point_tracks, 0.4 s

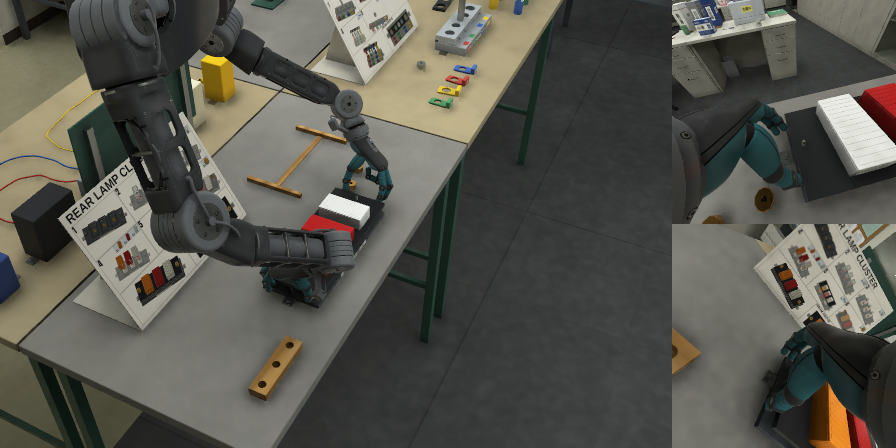R -102 146 1691, 1 56 83, -93 -29 21, 73, tips 16 3 125, 24 91 126, 6 91 125, -10 40 65. L 66 -78 1937, -26 89 37, -92 -35 19, 73, tips 14 -3 124, 24 -91 125, 7 -91 125, -10 -40 65. Base. Camera 1280, 0 -74 -67
0: (284.3, 261.3, 1.591)
1: (307.8, 296.5, 1.681)
2: (268.4, 283.4, 1.701)
3: (0.016, 0.003, 0.125)
4: (0.024, 0.091, 0.126)
5: (0.006, 0.091, 0.125)
6: (-0.010, 0.040, 0.065)
10: (375.0, 147.0, 1.892)
11: (344.5, 185.5, 1.945)
12: (378.9, 198.0, 1.928)
13: (0.014, -0.003, 0.124)
14: (0.024, -0.091, 0.125)
15: (0.007, -0.091, 0.125)
16: (-0.010, -0.040, 0.065)
base: (0.000, 0.000, 0.000)

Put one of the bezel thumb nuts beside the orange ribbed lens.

0: (282.5, 260.7, 1.579)
1: (307.0, 296.6, 1.668)
2: (265.6, 282.7, 1.688)
3: (0.015, 0.001, 0.125)
4: (0.024, 0.093, 0.126)
5: (0.006, 0.093, 0.126)
10: (376.5, 141.7, 1.891)
11: (345.1, 180.0, 1.945)
12: (381.7, 193.2, 1.926)
13: (0.015, 0.000, 0.124)
14: (0.023, -0.093, 0.125)
15: (0.007, -0.093, 0.125)
